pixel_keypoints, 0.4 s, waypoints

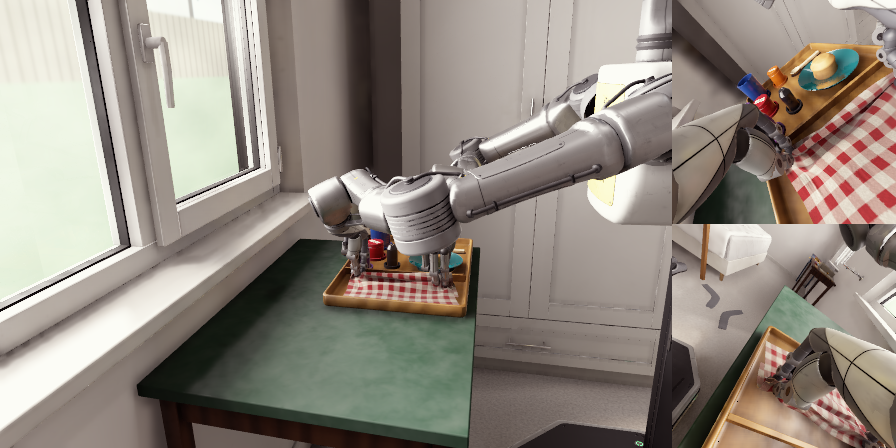R 240 128 1120, 5 96 29, -39 29 -88, 0, tips 17 40 133, 25 53 135, 5 49 134, -11 47 60. L 51 114 1198, 5 96 29, -39 28 -88, 0, tips 18 -47 132, 26 -60 136, 6 -55 134, -11 -47 60. Base. Camera 1242, -5 -96 -29

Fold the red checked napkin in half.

R606481490605555492603560492t501515495i497489495m500493495r500500500 L518471487518545488520541488t501487495i497512496m500507495r500500500 B500500500
